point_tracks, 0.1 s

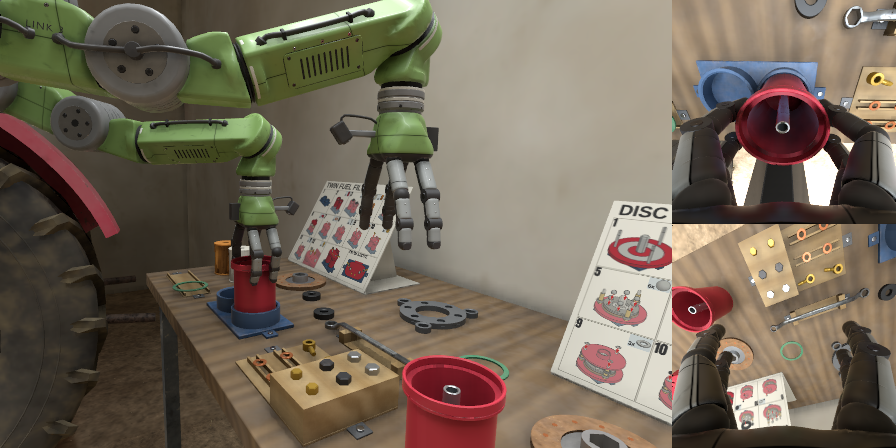R 79 6 534, -2 99 14, -25 -14 96, 126, tips 18 -74 147, 18 74 147, -18 74 147, -18 -74 147. L -157 92 776, -4 99 14, 53 14 -83, 70, tips 19 43 146, 18 -44 146, -18 -44 146, -18 41 146. Base. Camera 1109, 2 -99 -14
0: (398.1, 136.1, 0.517)
1: (418.3, 237.2, 0.464)
2: (375.2, 220.1, 0.604)
3: (0.018, -0.074, 0.147)
4: (0.018, 0.074, 0.147)
5: (-0.018, 0.074, 0.147)
6: (-0.018, -0.074, 0.147)
10: (254.6, 209.2, 0.759)
11: (263.0, 276.3, 0.739)
12: (246.0, 265.1, 0.814)
13: (0.019, 0.043, 0.146)
14: (0.018, -0.044, 0.146)
15: (-0.018, -0.044, 0.146)
16: (-0.018, 0.041, 0.146)
base: (0.000, 0.000, 0.000)

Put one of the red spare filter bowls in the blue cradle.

0: (398.1, 136.0, 0.517)
1: (418.3, 237.0, 0.464)
2: (375.3, 220.0, 0.604)
10: (254.3, 209.6, 0.760)
11: (263.2, 277.0, 0.737)
12: (245.4, 265.3, 0.816)
13: (0.019, 0.048, 0.146)
14: (0.018, -0.048, 0.146)
15: (-0.018, -0.049, 0.147)
16: (-0.018, 0.047, 0.146)
